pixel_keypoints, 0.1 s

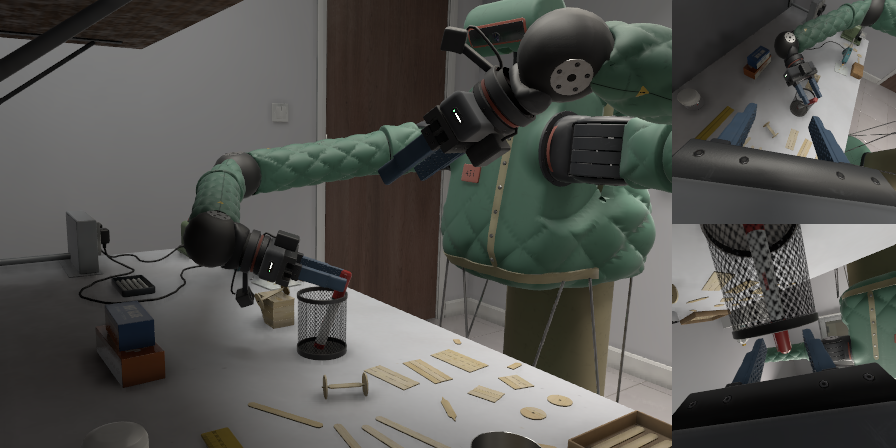R 2 88 910, 95 31 8, -3 -16 99, 50. L 87 -63 674, -65 48 59, 62 -12 78, 71. Camera 353, 1 -99 -16

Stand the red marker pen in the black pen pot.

R425543499497585499495568499 L653329500
